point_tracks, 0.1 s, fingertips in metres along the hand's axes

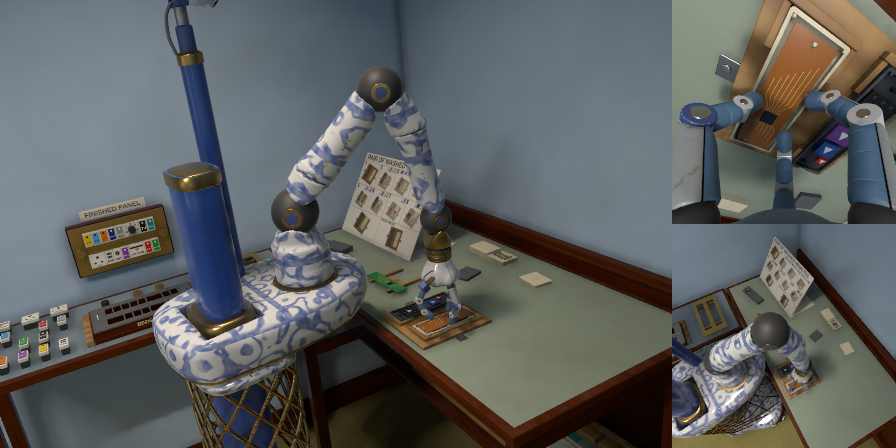R 266 219 1426, 14 93 34, -44 -25 86, 48, tips 0 -32 146, 28 16 146, -27 16 147. Base. Camera 760, -13 -93 -34
0: (439.1, 267.8, 1.385)
1: (451.2, 317.1, 1.396)
2: (434.7, 306.6, 1.455)
3 thumb: (0.000, -0.032, 0.146)
4 index: (0.028, 0.016, 0.146)
5 middle: (-0.027, 0.016, 0.147)
base: (0.000, 0.000, 0.000)

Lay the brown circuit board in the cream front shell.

0: (438.4, 263.6, 1.383)
1: (450.6, 313.2, 1.394)
2: (434.0, 302.5, 1.454)
3 thumb: (0.000, -0.034, 0.146)
4 index: (0.030, 0.017, 0.147)
5 middle: (-0.029, 0.017, 0.147)
